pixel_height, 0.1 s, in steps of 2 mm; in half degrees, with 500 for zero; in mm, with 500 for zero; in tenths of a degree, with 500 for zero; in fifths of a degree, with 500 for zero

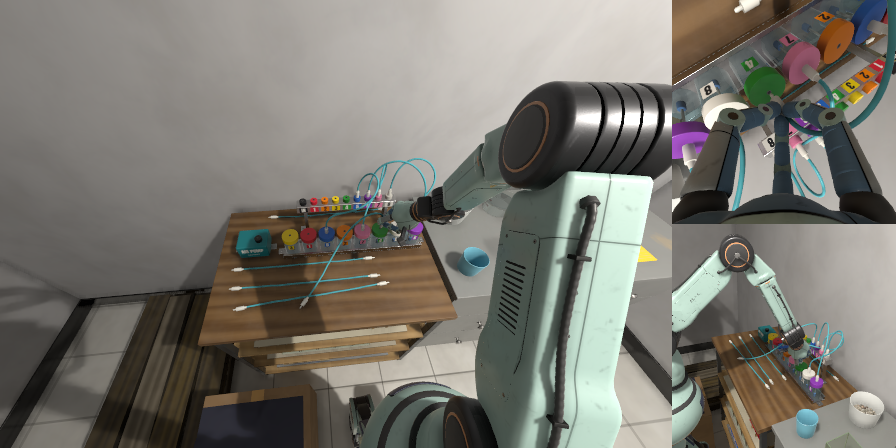R 166 605 521, -44 78 44, -56 -63 55, 5, tips 0 -13 146, 9 2 144, -9 2 144. Base. Head -6 50. Camera 1552, 0 77 64, 100 0 0

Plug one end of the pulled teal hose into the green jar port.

R383221471501500500495t500502499i486497492m514497492 B500500500
